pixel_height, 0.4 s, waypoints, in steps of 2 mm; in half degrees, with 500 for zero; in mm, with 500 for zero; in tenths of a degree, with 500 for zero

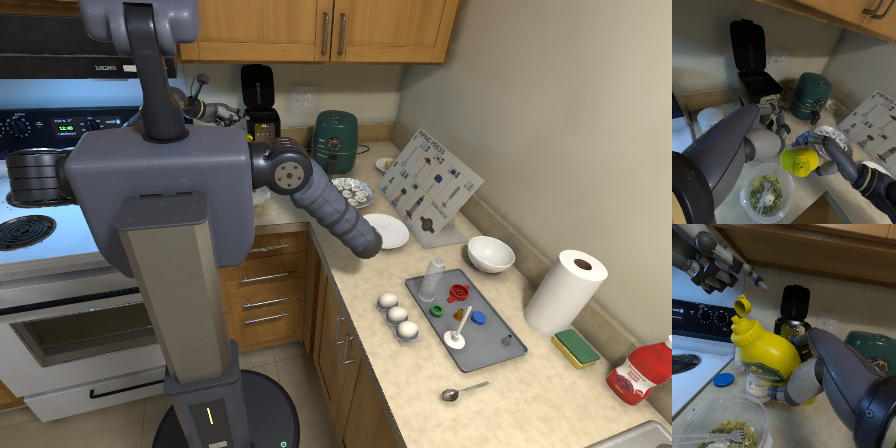R -190 608 1146, -63 67 40, -6 -56 83, 45, tips 16 13 125, 21 73 126, 3 73 126, -12 72 121, -28 68 109. L -270 491 1122, 77 64 0, 1 0 -100, 0, tips 33 -78 95, 29 -110 121, 5 -40 64, -10 -37 59, -22 -38 55. Base. Camera 1719, 5 61 79, 100 -9 0

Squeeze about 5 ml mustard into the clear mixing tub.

R268156558570511447485t501521497i500492498m501493498r500497499l500500500 L239127615500500500500t499499500i499500501m500500501r500500500l500500500 B500500500
